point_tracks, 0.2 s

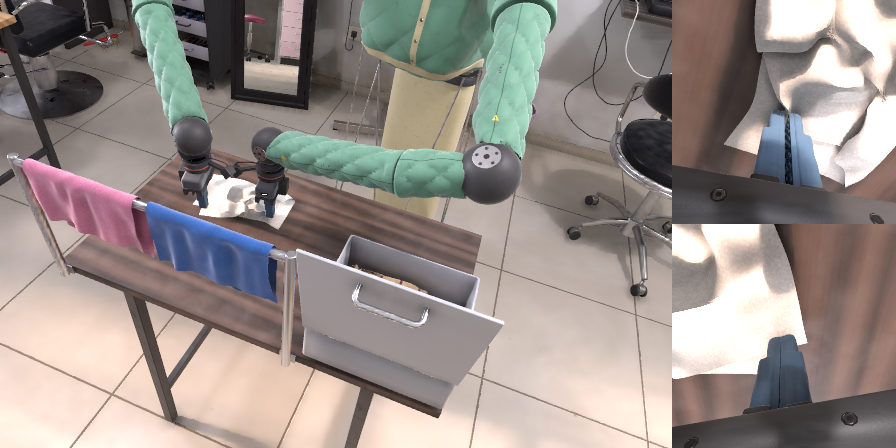R -342 -55 1258, -8 69 72, -11 71 -70, 0. L -173 -32 1280, -9 72 69, 17 -67 73, 2. Camera 1653, 10 -72 -69
0: (196.6, 165.4, 1.172)
1: (203.6, 199.0, 1.265)
2: (201.3, 204.3, 1.251)
10: (269.3, 174.7, 1.197)
11: (270.3, 208.0, 1.288)
12: (268.1, 213.5, 1.272)

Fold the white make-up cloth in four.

0: (197.0, 165.1, 1.173)
1: (204.1, 198.1, 1.268)
2: (201.3, 204.5, 1.251)
10: (269.4, 175.1, 1.199)
11: (270.5, 208.1, 1.290)
12: (268.1, 214.1, 1.272)
